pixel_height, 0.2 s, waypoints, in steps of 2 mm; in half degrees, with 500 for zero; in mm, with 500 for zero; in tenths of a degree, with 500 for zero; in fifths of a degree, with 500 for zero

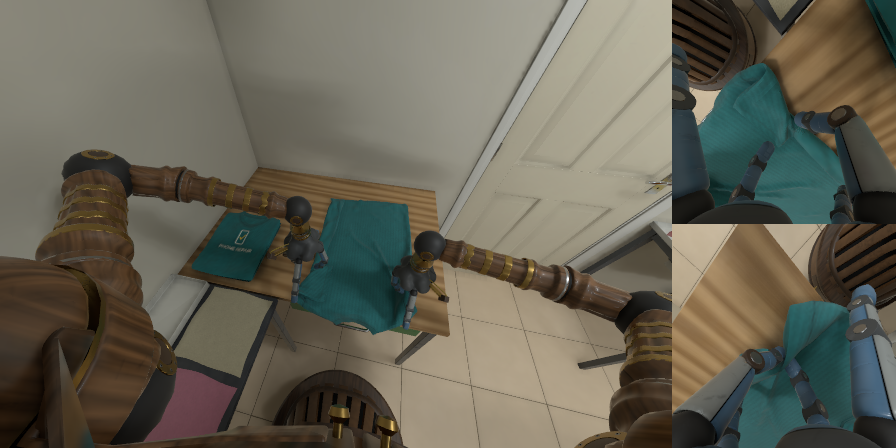R 255 780 351, 0 100 0, -98 0 20, 1, tips 0 -9 181, 124 0 174, 0 12 179, -115 0 177. L -108 730 433, 0 100 -1, -98 0 19, 50, tips 0 35 179, 146 0 158, 0 -35 179, -144 0 160. Base. Head 11 49. Camera 1625, 0 76 65, 100 0 0

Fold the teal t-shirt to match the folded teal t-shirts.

R399286433500500500499t500519487i505500497m500475484r500500500 L306263448500500500501i500500500m499499499r497500497
